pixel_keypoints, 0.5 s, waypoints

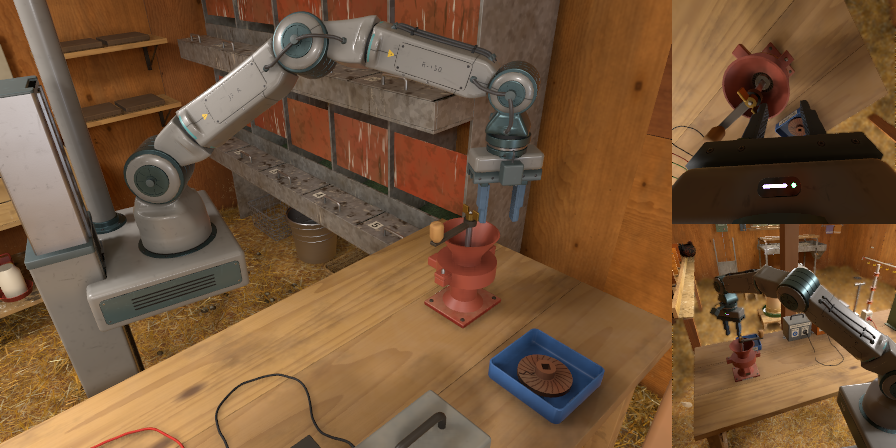R 288 -17 852, 6 86 50, 100 -6 -2, 46. Base. Camera 638, -6 -87 -50

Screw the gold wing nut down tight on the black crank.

R644384522618480515656474524 B500500499
